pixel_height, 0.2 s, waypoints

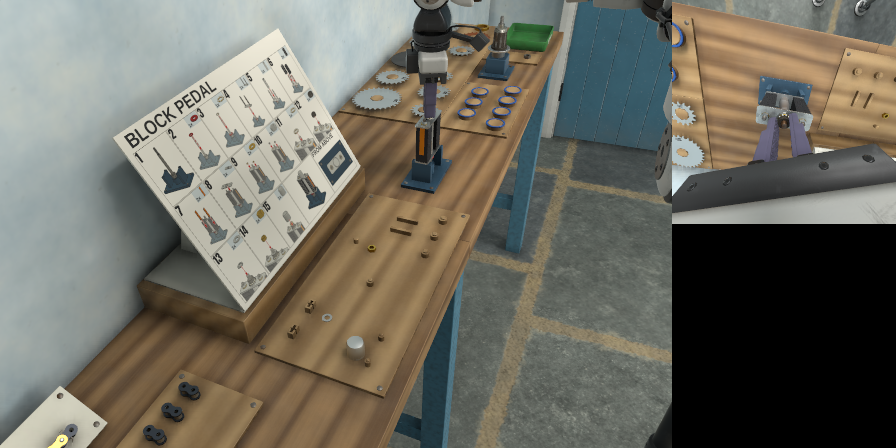R 146 496 991, 0 100 1, -5 1 -100, 16. Camera 643, -4 61 79, 100 7 0

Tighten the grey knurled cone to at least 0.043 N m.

R428106149500468500507
